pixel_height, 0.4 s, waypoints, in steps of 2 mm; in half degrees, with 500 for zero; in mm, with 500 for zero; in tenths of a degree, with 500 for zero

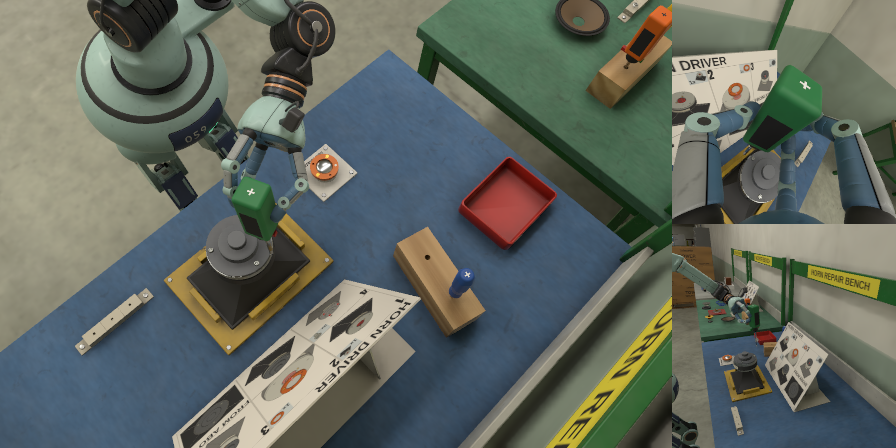R -110 704 328, -28 34 -90, -95 3 31, 34, tips 0 -38 146, 12 14 143, -13 14 143. Base. Camera 1909, 1 92 39, 100 -1 0

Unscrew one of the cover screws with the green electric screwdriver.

R231212593500513500485t500525492i490482491m511485491
